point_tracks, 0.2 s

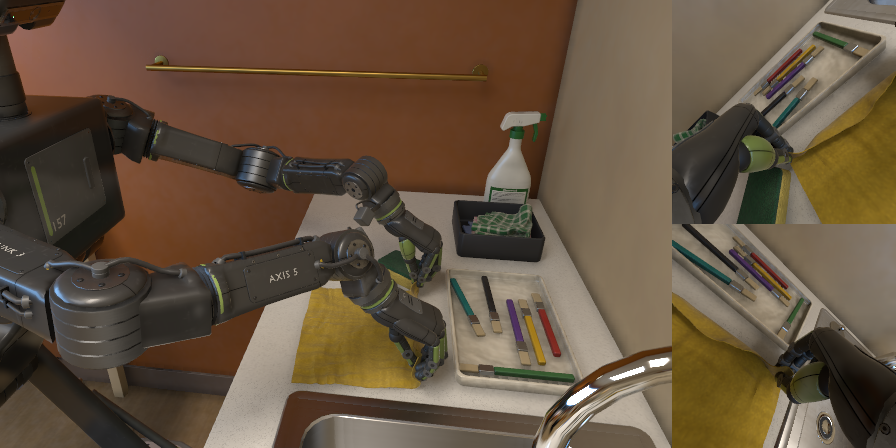R 119 208 763, 2 89 46, 100 0 -4, 0, tips 16 47 121, 22 57 125, 4 55 124, -12 52 122, -27 54 109. L 156 107 952, 4 89 45, -97 -8 24, 0, tips 10 -43 125, 17 -50 125, 3 -50 127, -12 -47 121, -28 -49 109. Base. Camera 1483, 0 -89 -46
0: (417.1, 294.6, 0.708)
1: (406.4, 359.4, 0.764)
2: (419.6, 359.5, 0.763)
3: (0.016, 0.047, 0.121)
4: (0.022, 0.057, 0.125)
5: (0.004, 0.055, 0.124)
6: (-0.012, 0.052, 0.122)
7: (-0.027, 0.054, 0.109)
10: (419.8, 223.0, 0.898)
11: (412.1, 278.9, 0.954)
12: (422.7, 280.0, 0.949)
13: (0.010, -0.043, 0.125)
14: (0.017, -0.050, 0.125)
15: (0.003, -0.050, 0.127)
16: (-0.012, -0.047, 0.121)
17: (-0.028, -0.049, 0.109)
base: (0.000, 0.000, 0.000)

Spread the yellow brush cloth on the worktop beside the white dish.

0: (425.4, 301.3, 0.712)
1: (412.3, 365.2, 0.768)
2: (425.5, 365.6, 0.767)
3: (0.018, 0.057, 0.116)
4: (0.021, 0.047, 0.121)
5: (0.004, 0.053, 0.123)
10: (426.6, 229.6, 0.901)
11: (417.0, 284.7, 0.958)
12: (427.6, 286.0, 0.953)
13: (0.017, -0.071, 0.114)
14: (0.020, -0.035, 0.119)
15: (0.004, -0.041, 0.122)
